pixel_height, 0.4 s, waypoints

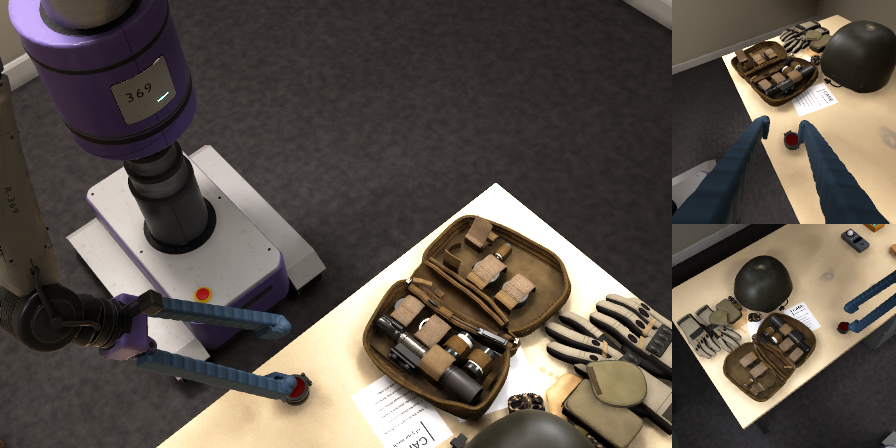R -188 1213 557, 61 77 18, 10 15 -98, 65. Camera 1338, -6 83 55, 100 8 0

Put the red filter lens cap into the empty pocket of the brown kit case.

R277374087497454479500
